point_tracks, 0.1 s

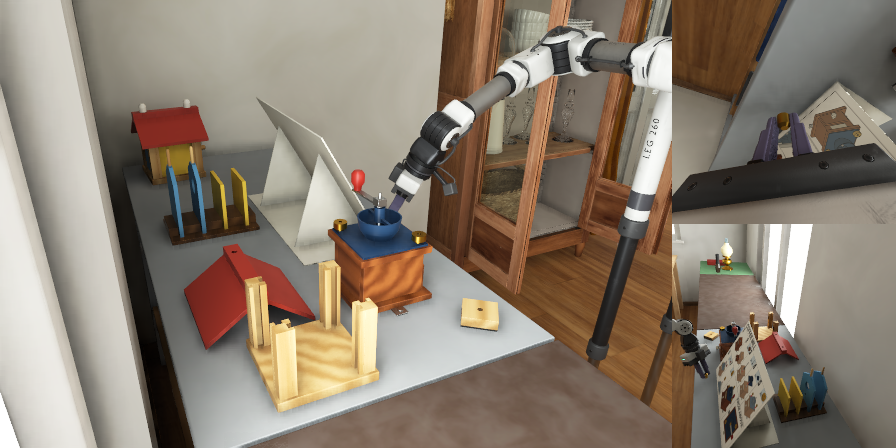R 126 -24 1189, -40 75 52, -36 40 -85, 17. Base. Camera 1288, 0 -91 -42
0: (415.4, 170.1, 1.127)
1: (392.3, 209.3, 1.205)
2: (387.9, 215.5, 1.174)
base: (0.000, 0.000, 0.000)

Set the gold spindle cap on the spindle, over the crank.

0: (415.4, 166.3, 1.118)
1: (391.0, 207.6, 1.189)
2: (388.7, 210.9, 1.172)
